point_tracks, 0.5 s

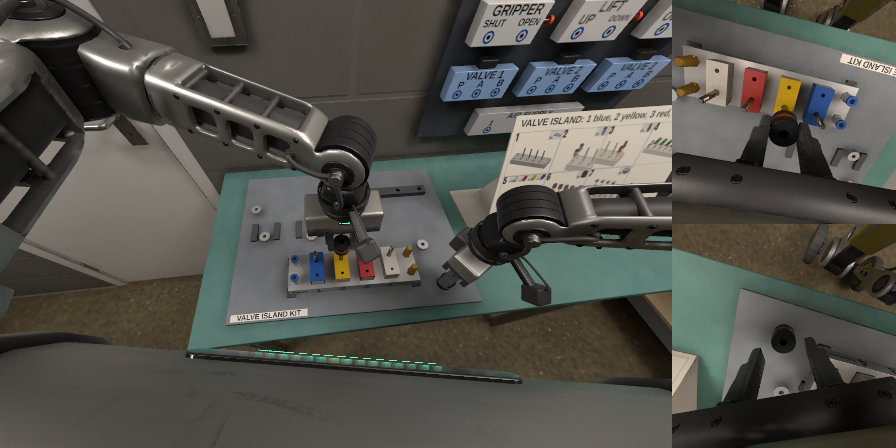R 242 102 458, 0 54 84, -82 48 -31, 48. L 11 36 420, 0 54 84, -100 8 -4, 31. Base. Head 4 57. Camera 1330, 0 -54 -84
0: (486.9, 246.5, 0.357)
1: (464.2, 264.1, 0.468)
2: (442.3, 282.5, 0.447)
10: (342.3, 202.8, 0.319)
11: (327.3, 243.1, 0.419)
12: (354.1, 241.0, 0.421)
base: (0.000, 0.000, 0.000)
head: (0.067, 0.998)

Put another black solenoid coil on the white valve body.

0: (477.2, 255.3, 0.382)
1: (457.9, 270.1, 0.494)
2: (436.9, 287.7, 0.473)
10: (341.3, 210.7, 0.335)
11: (329.7, 247.5, 0.436)
12: (350.4, 245.8, 0.438)
